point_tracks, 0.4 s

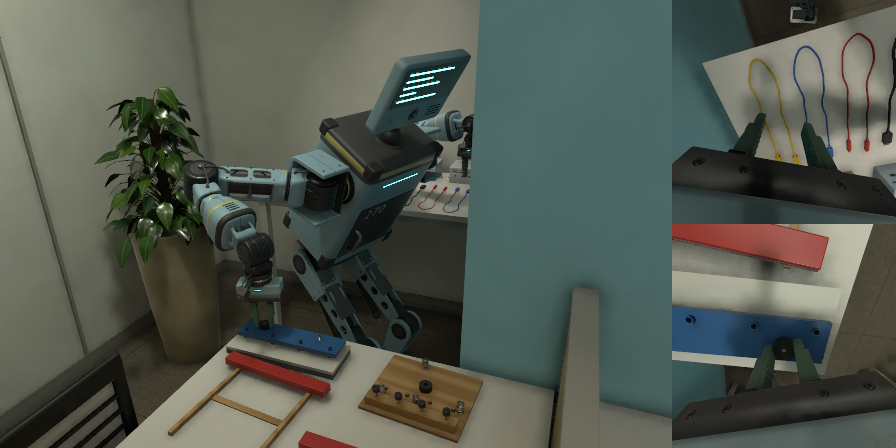R -187 255 1332, 5 92 38, -99 1 10, 27. L 531 -190 2007, 5 92 39, -61 -28 74, 50. Base. Camera 1547, -5 -92 -38
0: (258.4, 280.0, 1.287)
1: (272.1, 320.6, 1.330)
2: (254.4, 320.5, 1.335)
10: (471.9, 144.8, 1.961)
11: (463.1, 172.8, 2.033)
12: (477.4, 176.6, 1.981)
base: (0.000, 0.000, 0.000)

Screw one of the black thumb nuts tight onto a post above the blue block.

0: (258.4, 280.0, 1.287)
1: (270.0, 321.0, 1.329)
2: (256.6, 320.1, 1.336)
